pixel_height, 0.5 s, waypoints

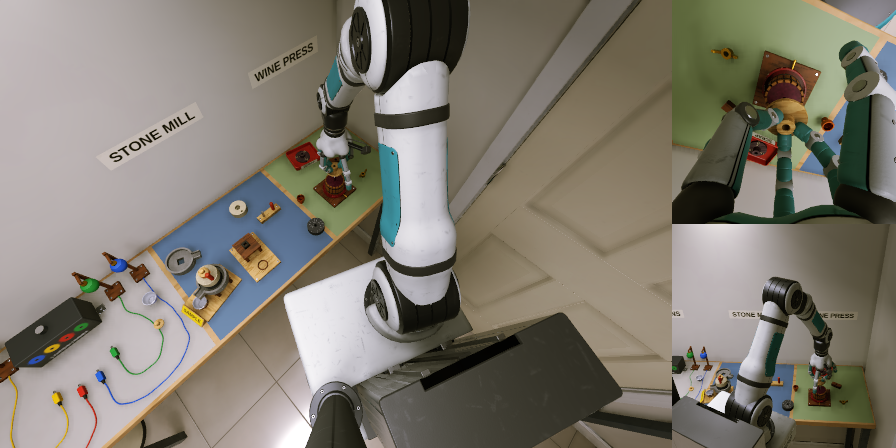R -3 712 582, 0 100 0, -99 0 -17, 17, tips 0 -15 146, 89 -29 145, 11 15 146, -9 14 147, -89 -29 145. Camera 850, 0 89 46, 100 0 0

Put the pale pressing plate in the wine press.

R334166124500500500485t500507496i500500500m496495497r505495497l500500500
